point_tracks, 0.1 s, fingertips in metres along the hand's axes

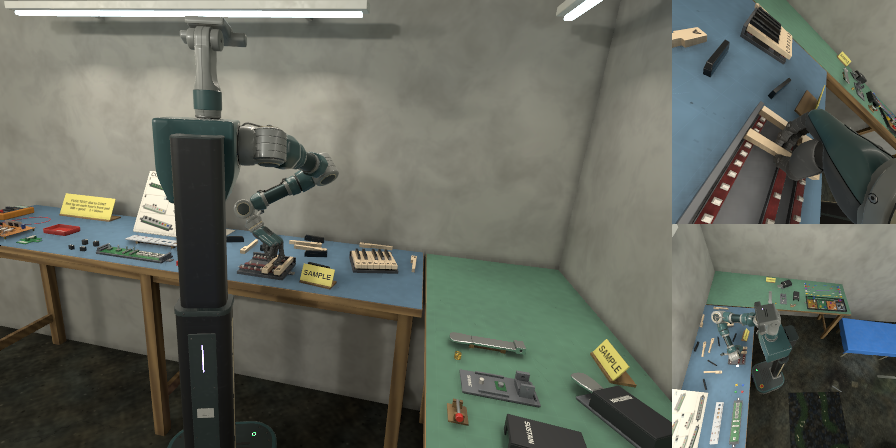R -237 139 1456, -4 96 28, 97 10 -21, 6, tips 15 36 124, 25 57 125, 7 57 124, -10 43 56, -22 42 51. Base. Camera 590, 5 -96 -28
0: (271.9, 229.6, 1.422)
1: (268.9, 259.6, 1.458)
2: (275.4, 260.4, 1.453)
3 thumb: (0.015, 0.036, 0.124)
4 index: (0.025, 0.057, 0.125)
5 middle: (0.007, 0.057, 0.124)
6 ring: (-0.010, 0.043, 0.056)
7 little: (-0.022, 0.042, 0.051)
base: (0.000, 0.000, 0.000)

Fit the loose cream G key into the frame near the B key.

0: (272.3, 232.0, 1.424)
1: (270.0, 262.0, 1.460)
2: (274.9, 262.7, 1.455)
3 thumb: (0.020, 0.073, 0.105)
4 index: (0.020, 0.039, 0.117)
5 middle: (0.005, 0.039, 0.115)
6 ring: (-0.010, 0.042, 0.056)
